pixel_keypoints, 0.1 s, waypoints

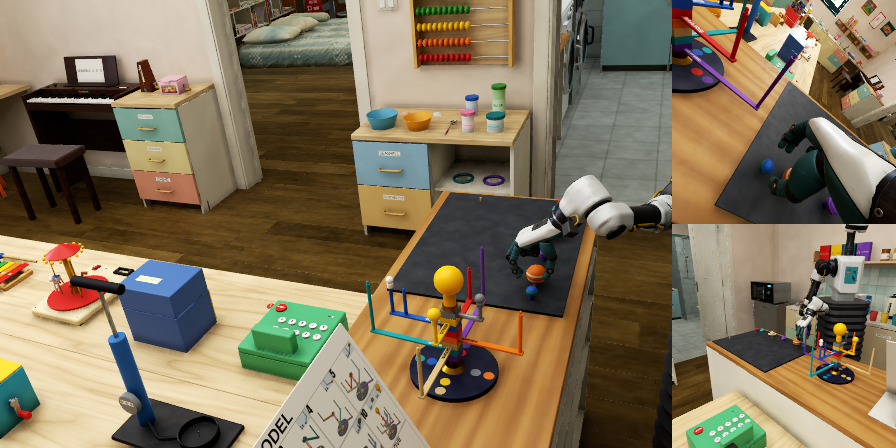R 446 111 1418, 13 88 46, -89 -10 44, 44, tips 15 17 124, 23 76 125, 7 76 125, -10 40 66, -21 39 60. Base. Camera 894, -13 -88 -46

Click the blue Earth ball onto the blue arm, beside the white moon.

R695508504709580502678573505t500500500i500500500r500500500l500500500 B500500500
